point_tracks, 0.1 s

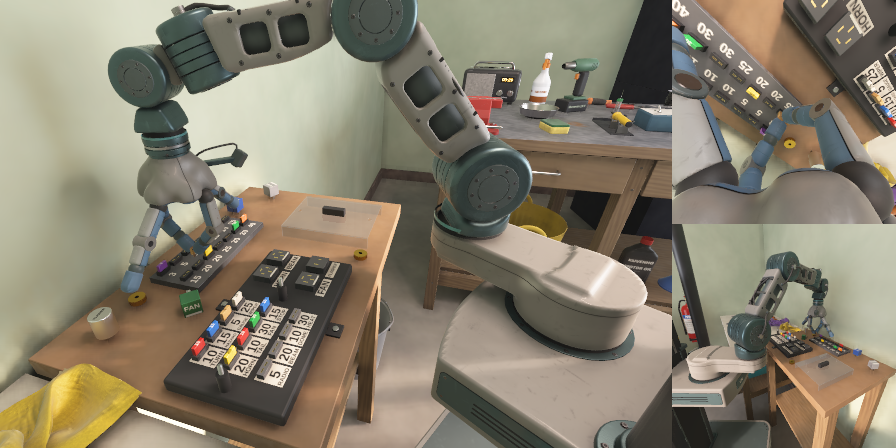R -236 35 577, 1 86 50, -30 48 -82, 160, tips 0 -126 136, 10 0 154, 0 126 136, -9 0 153. Base. Camera 387, -2 -87 -50
0: (175.0, 176.7, 0.516)
1: (223.4, 218.3, 0.651)
2: (152.8, 277.2, 0.503)
3: (0.000, -0.126, 0.136)
4: (0.010, 0.000, 0.154)
5: (0.000, 0.126, 0.136)
6: (-0.009, 0.000, 0.153)
base: (0.000, 0.000, 0.000)

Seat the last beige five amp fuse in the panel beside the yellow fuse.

0: (187.3, 191.2, 0.469)
1: (237.0, 233.1, 0.603)
2: (163.5, 302.9, 0.455)
4: (-0.007, 0.000, 0.143)
6: (0.008, 0.000, 0.143)
